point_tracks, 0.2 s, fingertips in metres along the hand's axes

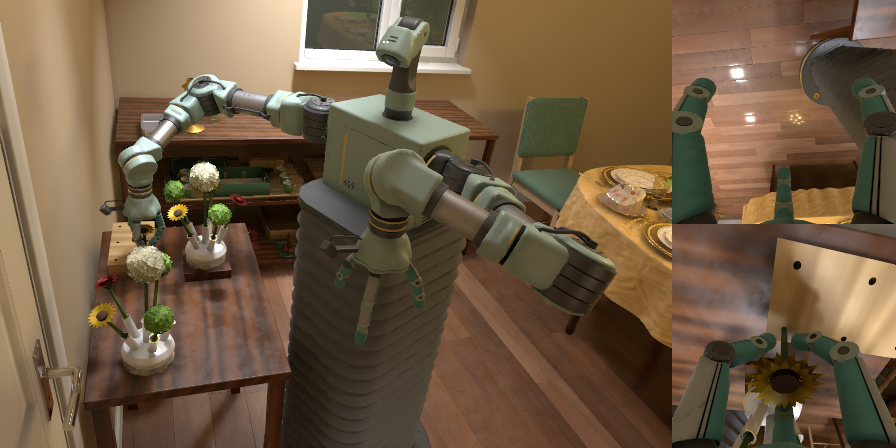R -526 50 1486, -10 86 50, 7 -50 87, 19, tips 0 -18 146, 15 9 146, -15 9 146. L 63 136 908, -10 86 50, -67 -43 60, 142, tips 0 82 147, 71 -41 147, -71 -41 147. Base. Camera 940, 10 -86 -50
0: (140.5, 202.7, 1.426)
1: (141.2, 244.8, 1.469)
2: (146.6, 237.4, 1.503)
3 thumb: (0.000, -0.018, 0.146)
4 index: (0.015, 0.009, 0.146)
5 middle: (-0.015, 0.009, 0.146)
10: (383.2, 244.0, 0.848)
11: (340.0, 280.2, 0.957)
12: (409.2, 330.5, 0.859)
13 thumb: (0.000, 0.082, 0.147)
14 index: (0.071, -0.041, 0.147)
15 middle: (-0.071, -0.041, 0.147)
base: (0.000, 0.000, 0.000)

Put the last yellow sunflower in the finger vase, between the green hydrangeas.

0: (140.5, 202.7, 1.426)
1: (141.7, 244.1, 1.472)
2: (146.1, 237.9, 1.500)
3 thumb: (0.000, -0.014, 0.145)
4 index: (0.011, 0.006, 0.144)
5 middle: (-0.010, 0.006, 0.144)
10: (383.2, 244.0, 0.848)
11: (340.0, 280.2, 0.956)
12: (409.1, 330.5, 0.859)
